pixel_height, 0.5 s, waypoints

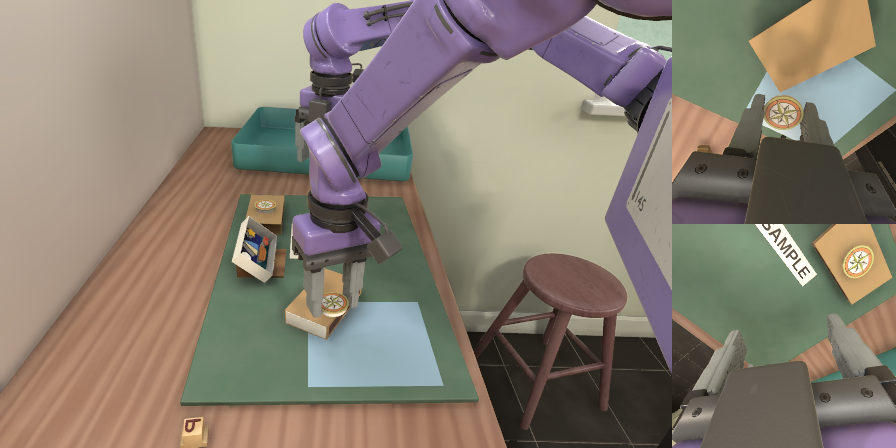R -1 316 765, 0 100 0, -89 0 45, 90. L 13 386 462, 0 100 0, 91 0 41, 41. Base. Camera 466, 2 51 86, 100 -5 0

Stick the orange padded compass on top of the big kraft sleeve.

R327158150 L327280081500386500498 B500500500
